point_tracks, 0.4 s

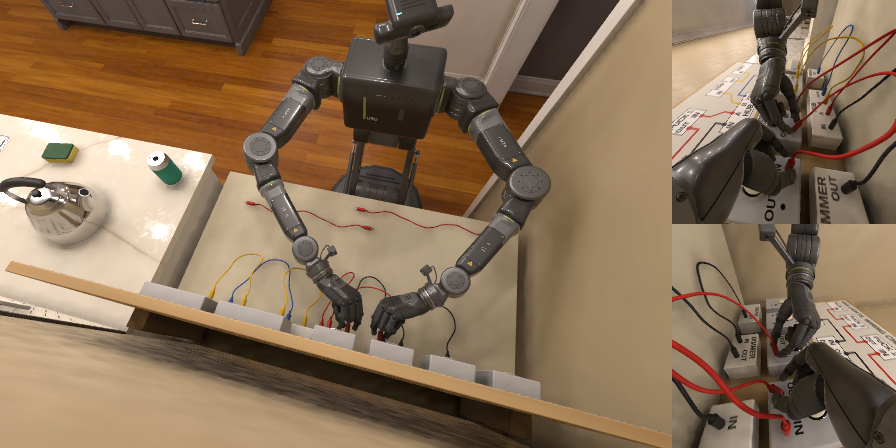R 33 261 843, 8 98 17, 86 2 -51, 10, tips 15 30 124, 15 65 126, 7 44 74, -10 40 66, -22 39 59. L 116 277 829, -39 88 26, 91 32 27, 9, tips 15 -30 124, 15 -64 126, 6 -44 74, -10 -40 66, -22 -39 60. Base. Camera 1013, -4 -41 -91
0: (344.2, 279.5, 0.822)
1: (342.6, 322.3, 0.850)
2: (352.6, 324.4, 0.835)
3: (0.015, 0.030, 0.124)
4: (0.015, 0.065, 0.126)
5: (0.007, 0.044, 0.074)
6: (-0.010, 0.040, 0.066)
7: (-0.022, 0.039, 0.059)
10: (401.3, 292.5, 0.798)
11: (385.2, 332.5, 0.833)
12: (375.4, 329.9, 0.825)
13: (0.015, -0.030, 0.124)
14: (0.015, -0.064, 0.126)
15: (0.006, -0.044, 0.074)
16: (-0.010, -0.040, 0.066)
17: (-0.022, -0.039, 0.060)
base: (0.000, 0.000, 0.000)

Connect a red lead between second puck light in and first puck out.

0: (339.3, 277.9, 0.842)
1: (342.2, 322.3, 0.856)
2: (352.4, 322.3, 0.844)
3: (0.015, 0.029, 0.124)
4: (0.015, 0.064, 0.126)
5: (0.006, 0.044, 0.074)
7: (-0.021, 0.039, 0.059)
10: (404.0, 292.5, 0.805)
11: (385.7, 332.1, 0.837)
12: (376.1, 328.7, 0.830)
13: (0.015, -0.029, 0.124)
16: (-0.010, -0.040, 0.065)
17: (-0.021, -0.039, 0.060)
